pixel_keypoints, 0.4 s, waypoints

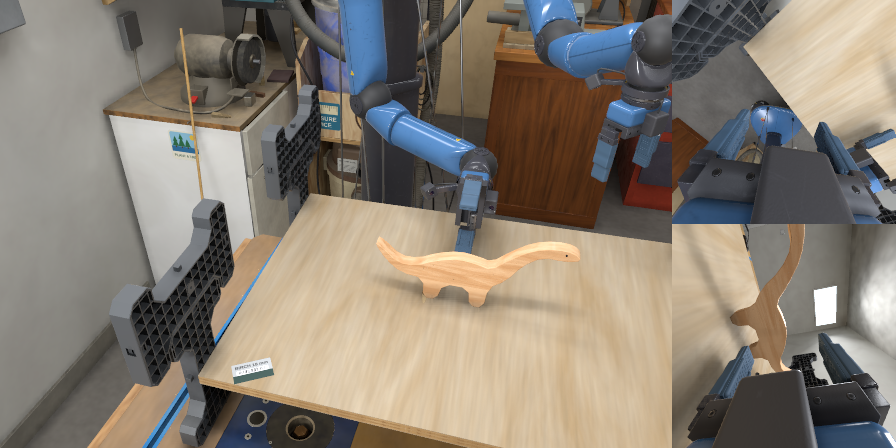R 225 9 982, -30 56 -77, -3 -81 -58, 94. L 510 -105 1010, 2 81 58, -89 28 -36, 94. Camera 1677, -2 -82 -58

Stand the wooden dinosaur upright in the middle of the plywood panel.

R639410482628499479635419481 L801317500
